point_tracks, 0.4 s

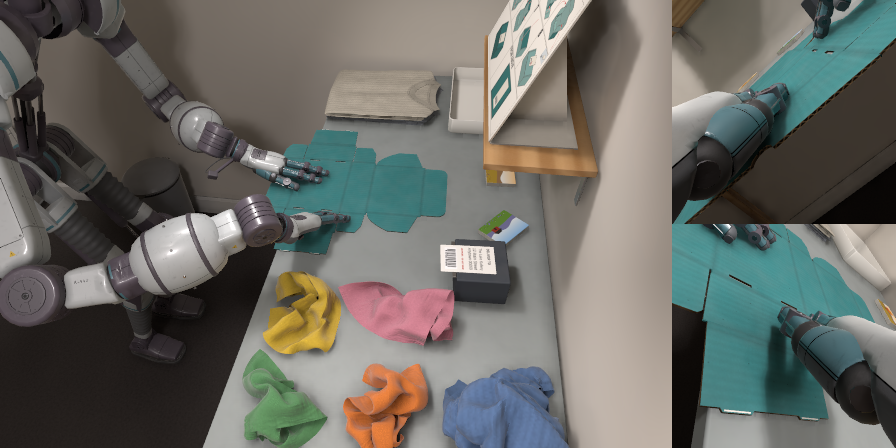R -61 80 1255, 20 74 64, 60 -61 51, 37, tips 72 128 92, 37 178 118, 5 192 124. L -137 -102 1494, 45 58 68, -87 12 47, 35, tips 71 -129 92, 37 -178 119, 6 -190 126. Base. Camera 1728, -7 -70 -71
0: (297.9, 219.2, 1.178)
1: (302.8, 262.9, 1.241)
2: (317.3, 248.1, 1.270)
3: (0.072, 0.128, 0.092)
4: (0.037, 0.178, 0.118)
5: (0.005, 0.192, 0.124)
10: (266.0, 161.2, 1.413)
11: (280.5, 189.7, 1.507)
12: (296.0, 186.7, 1.482)
13: (0.071, -0.129, 0.092)
14: (0.037, -0.178, 0.119)
15: (0.006, -0.190, 0.126)
base: (0.000, 0.000, 0.000)

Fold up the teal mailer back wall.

0: (291.2, 220.5, 1.188)
1: (296.9, 262.6, 1.252)
2: (307.7, 252.1, 1.274)
4: (0.038, 0.175, 0.122)
5: (0.010, 0.184, 0.132)
10: (262.0, 162.5, 1.420)
11: (276.1, 190.3, 1.517)
12: (291.8, 188.0, 1.490)
13: (0.076, -0.125, 0.095)
14: (0.037, -0.174, 0.123)
15: (0.006, -0.189, 0.126)
